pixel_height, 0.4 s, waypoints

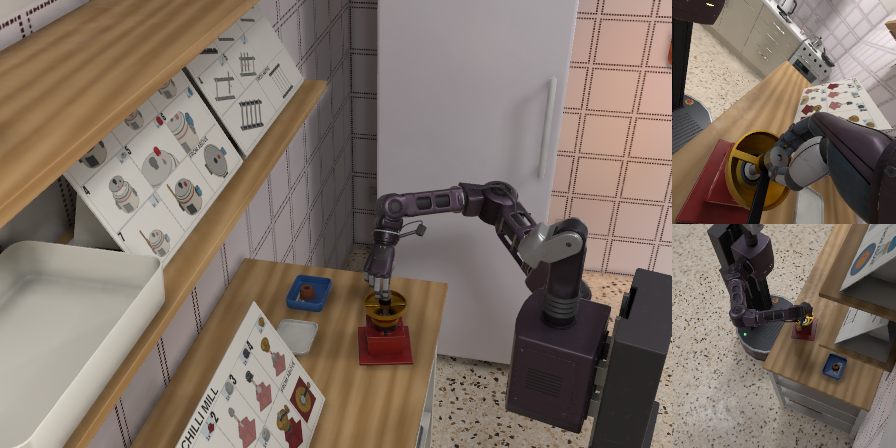R 87 1110 1457, -1 100 0, -31 0 -95, 19, tips 12 23 104, 20 56 105, 4 54 105, -8 34 52, -18 33 48. Base. Camera 1281, -1 53 85, 100 3 0

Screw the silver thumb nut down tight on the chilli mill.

R384290172500558500485t503521492i498487496m501489495r500500497l500500497 B500500500
